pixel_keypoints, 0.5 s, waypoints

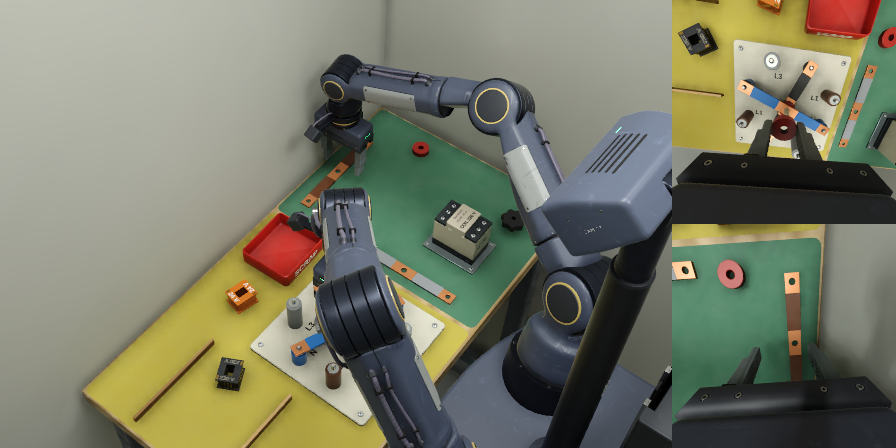R 15 -128 1895, 0 62 78, -81 -46 37, 67. L 14 118 1585, 1 62 78, 58 -64 50, 34. Base. Camera 1458, -1 -62 -78

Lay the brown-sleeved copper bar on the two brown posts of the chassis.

R507342500524418500489391500 L509547506513603501506615511 B500500500
